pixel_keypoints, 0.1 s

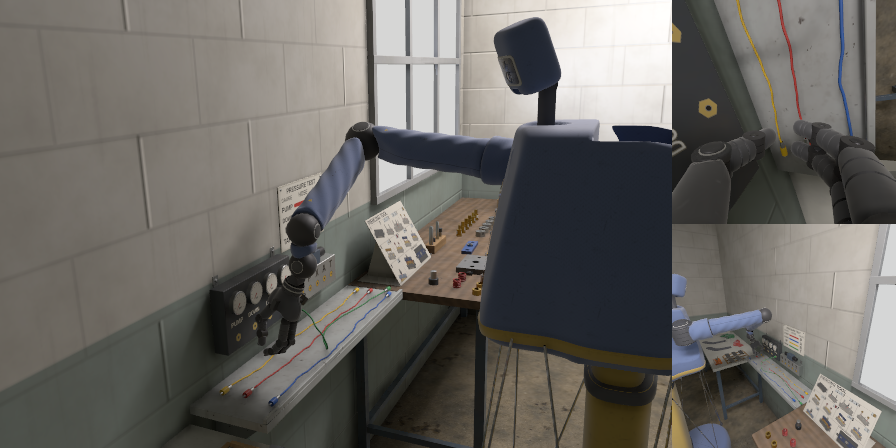R -193 339 1706, -39 87 29, 66 49 -57, 20, tips 0 -22 177, 15 21 178, -15 21 178. Base. Camera 841, -4 -97 -24

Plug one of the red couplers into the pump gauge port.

R437636484421686483432697485t500500500i500500500m500500500 B500500500
